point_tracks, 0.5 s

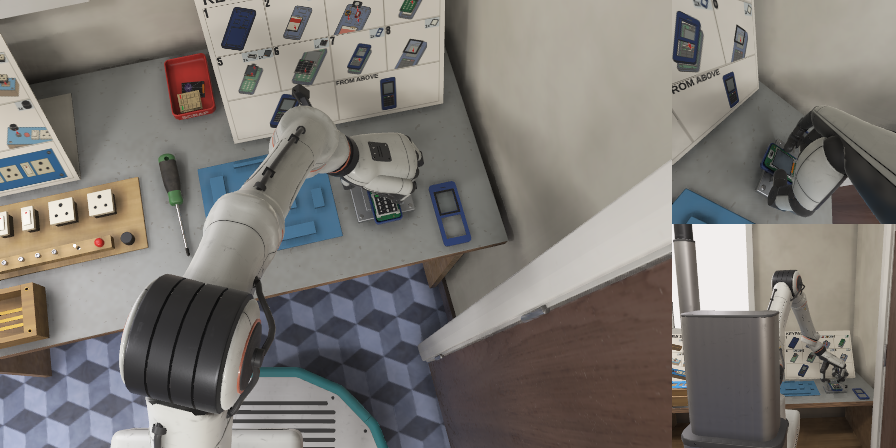R 81 -84 1097, 1 31 95, 98 -21 6, 21, tips 24 36 155, 24 94 156, 9 64 89, -14 61 79, -31 59 72. Camera 1054, -1 -29 -96
0: (382.7, 150.8, 0.983)
1: (367.5, 180.4, 1.095)
2: (388.9, 175.9, 1.098)
3: (0.024, 0.036, 0.155)
4: (0.024, 0.094, 0.156)
5: (0.009, 0.064, 0.089)
6: (-0.014, 0.061, 0.079)
7: (-0.031, 0.059, 0.072)

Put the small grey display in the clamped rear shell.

0: (383.0, 150.4, 0.981)
1: (367.5, 180.2, 1.094)
2: (389.3, 175.7, 1.096)
3: (0.024, 0.037, 0.155)
4: (0.024, 0.097, 0.157)
5: (0.009, 0.062, 0.094)
6: (-0.014, 0.059, 0.084)
7: (-0.031, 0.058, 0.076)
